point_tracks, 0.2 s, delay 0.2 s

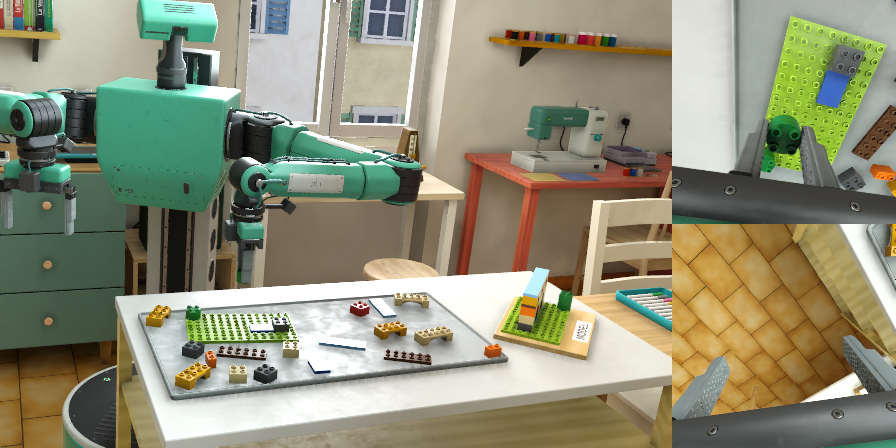R -573 2 1562, -9 95 29, 99 11 -6, 110. L -193 104 1702, -9 95 29, 30 31 -90, 30. Base. Camera 1514, 9 -95 -29
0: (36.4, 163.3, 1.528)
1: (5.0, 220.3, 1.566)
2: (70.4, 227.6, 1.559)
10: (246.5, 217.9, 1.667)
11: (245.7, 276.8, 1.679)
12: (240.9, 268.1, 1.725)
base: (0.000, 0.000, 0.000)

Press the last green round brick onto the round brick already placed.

0: (36.2, 163.3, 1.527)
1: (4.8, 220.3, 1.566)
2: (70.3, 227.6, 1.559)
10: (201.8, 229.1, 1.658)
11: (199.8, 285.4, 1.684)
12: (199.0, 281.8, 1.703)
